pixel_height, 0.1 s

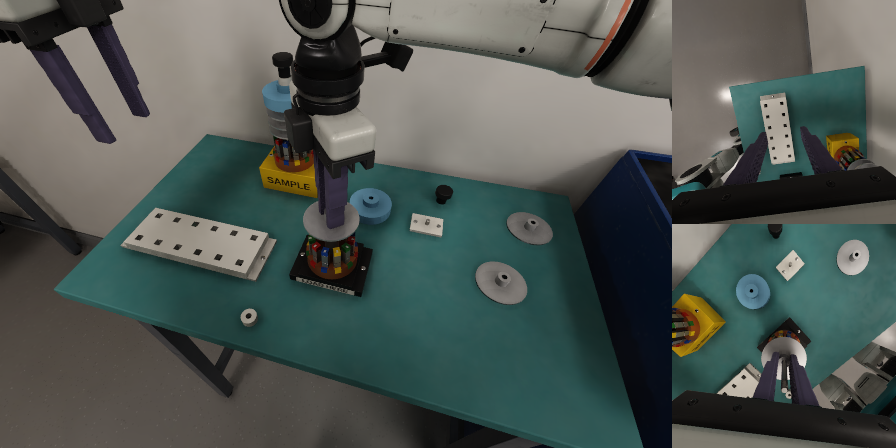R -7 323 307, 1 100 0, 39 0 -92, 19. L -302 234 401, 0 100 0, 27 0 96, 60. Base. Head 5 49. Camera 462, 0 75 66, 100 0 0

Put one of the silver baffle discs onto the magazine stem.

R330219121500500500481 L120119227500500500500 B500500500
